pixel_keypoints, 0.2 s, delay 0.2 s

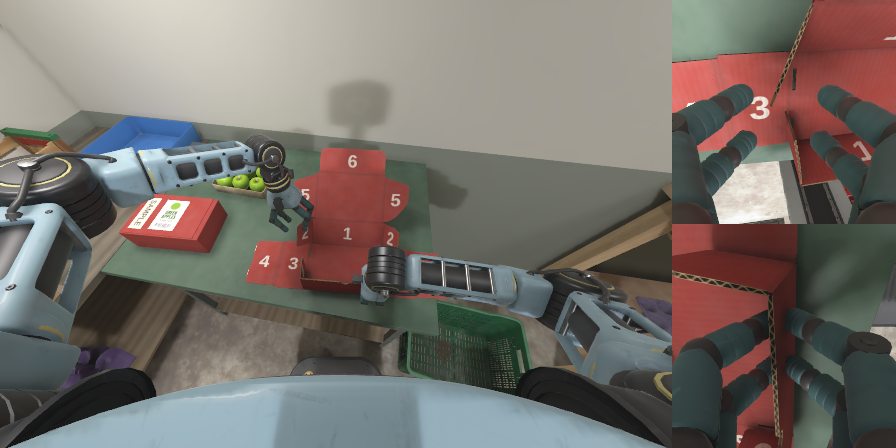R 91 169 590, 2 41 91, -9 91 -41, 0, tips 19 -7 130, 19 7 130, -19 7 130, -19 -6 130. L -113 -2 635, 17 67 72, 98 -4 -20, 41, tips 19 29 130, 19 -28 130, -19 -28 130, -19 28 130. Base. Head 0 55. Camera 639, 0 -57 -82

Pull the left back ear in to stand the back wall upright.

R540581511t500513494i500478488m500479489r500520488 L448441517473496497451490520t500501501i500498501m500498501r500502501 B500500500
